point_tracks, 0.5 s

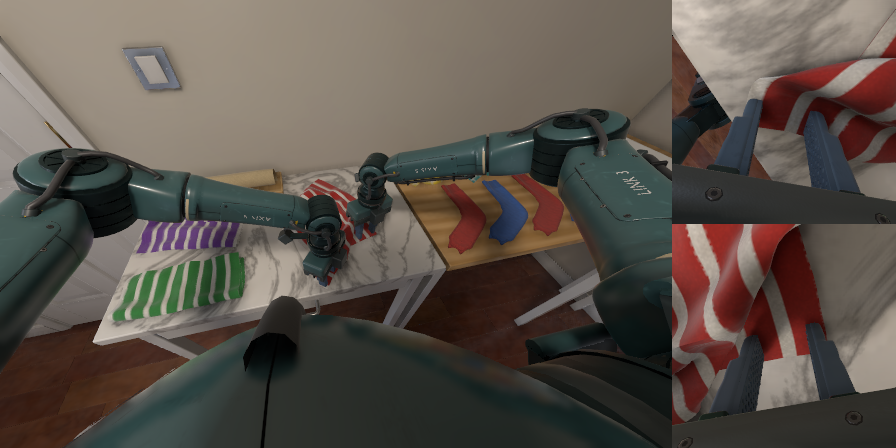R 85 21 646, -1 66 75, 87 -37 33, 34. L -22 125 555, 2 66 75, 43 -68 60, 34. Base. Head -11 49. Camera 1354, 0 -66 -75
0: (369.5, 199.6, 0.556)
1: (356.6, 234.0, 0.637)
2: (372.1, 226.9, 0.655)
10: (323.8, 244.7, 0.466)
11: (331.1, 264.7, 0.572)
12: (321.3, 282.5, 0.539)
base: (0.000, 0.000, 0.000)
head: (-0.200, 0.851)

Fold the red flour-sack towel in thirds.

0: (369.4, 199.7, 0.558)
1: (357.7, 233.6, 0.639)
2: (371.0, 227.6, 0.655)
10: (323.9, 245.7, 0.467)
11: (330.5, 266.5, 0.570)
12: (322.1, 281.8, 0.543)
